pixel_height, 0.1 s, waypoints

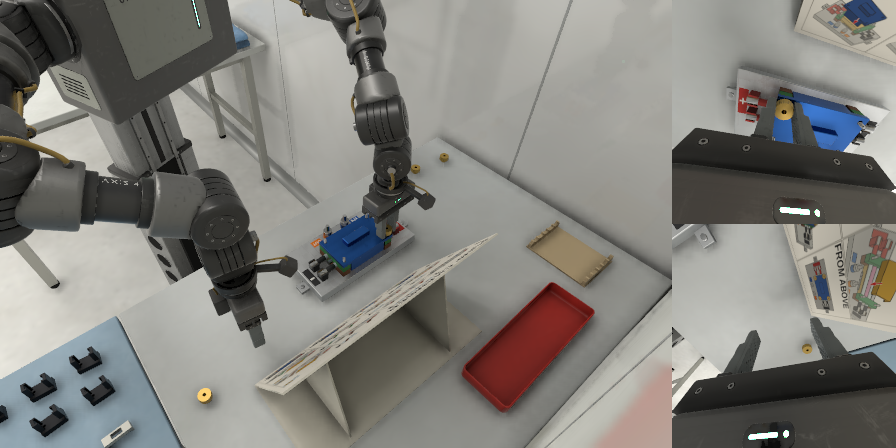R -169 675 393, 0 100 0, 47 0 -88, 71. L 96 719 650, 0 100 0, -76 0 -65, 22. Base. Camera 797, -2 73 68, 100 2 0

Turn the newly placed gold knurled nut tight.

R249321122 L386228079501598500478 B500500500
